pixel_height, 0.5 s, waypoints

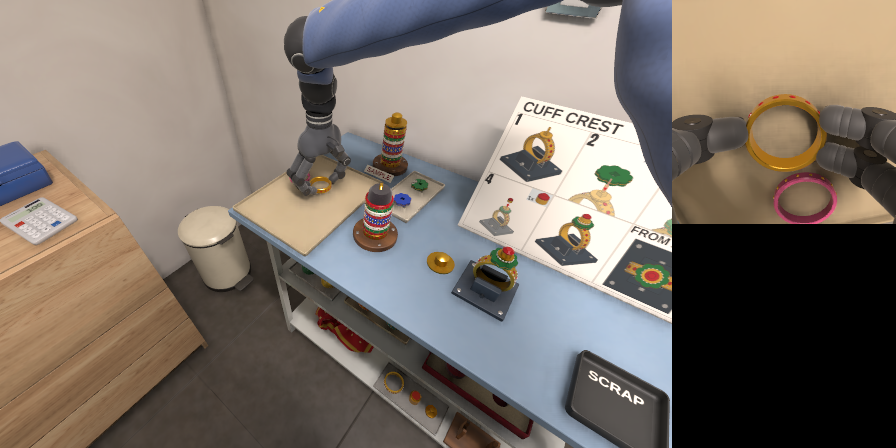R -41 512 658, -1 100 -1, -83 -1 -55, 49, tips 0 -37 163, 15 34 161, -15 35 163. Camera 531, 0 71 71, 100 0 0

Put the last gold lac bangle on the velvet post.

R327172079500478499485t500519492i500486494m500484494
